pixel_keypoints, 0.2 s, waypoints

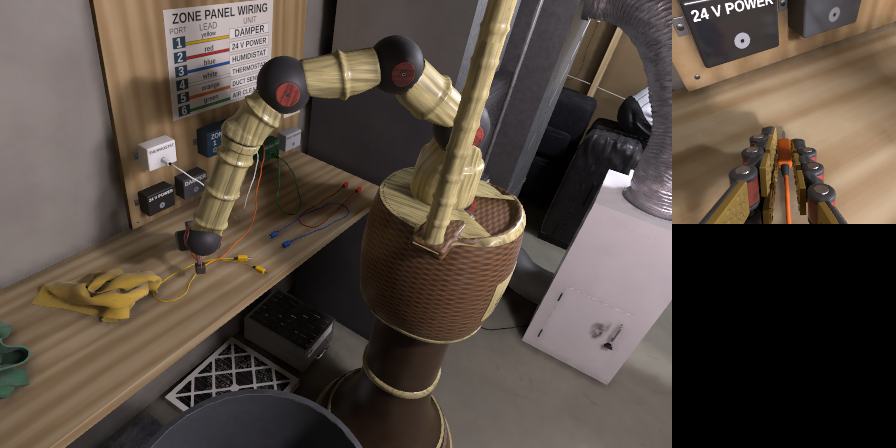R -434 40 1329, -44 2 90, 88 -18 43, 13. Base. Camera 1738, 12 -81 -58

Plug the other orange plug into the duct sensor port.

R360507482349509485357506481
